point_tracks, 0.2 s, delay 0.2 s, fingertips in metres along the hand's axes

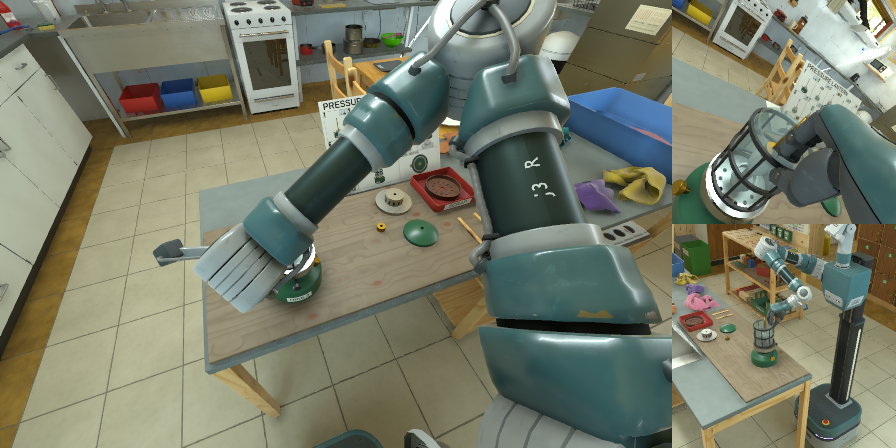R -107 22 505, 1 38 93, 5 -93 38, 0, tips 15 36 123, 23 48 125, 6 49 125, -10 43 56, -22 42 51. Base. Head -20 48. Camera 621, 0 -67 -74
0: (261.2, 207.0, 0.394)
1: (277.4, 239.7, 0.501)
2: (278.7, 229.7, 0.508)
3 thumb: (0.015, 0.036, 0.123)
4 index: (0.023, 0.048, 0.125)
5 middle: (0.006, 0.049, 0.125)
6 ring: (-0.010, 0.043, 0.056)
7 little: (-0.022, 0.042, 0.051)
base: (0.000, 0.000, 0.000)
head: (-0.348, 0.836)

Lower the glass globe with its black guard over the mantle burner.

0: (262.9, 209.6, 0.396)
1: (278.6, 241.5, 0.503)
2: (279.9, 231.5, 0.511)
3 thumb: (0.022, 0.082, 0.092)
4 index: (0.015, 0.025, 0.111)
5 middle: (0.003, 0.024, 0.106)
6 ring: (-0.011, 0.043, 0.056)
